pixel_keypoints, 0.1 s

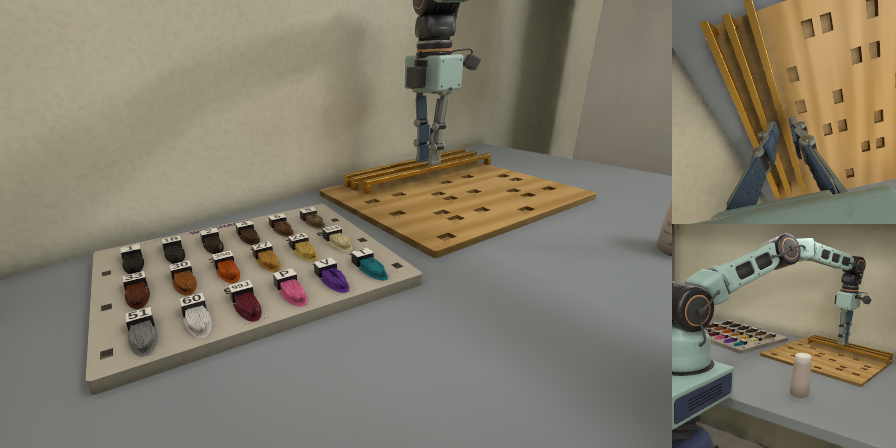R 186 -144 836, 4 92 40, 51 32 -80, 22. Base. Camera 275, -4 -92 -40

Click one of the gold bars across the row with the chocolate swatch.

R599306513588393512602399512 B500500500
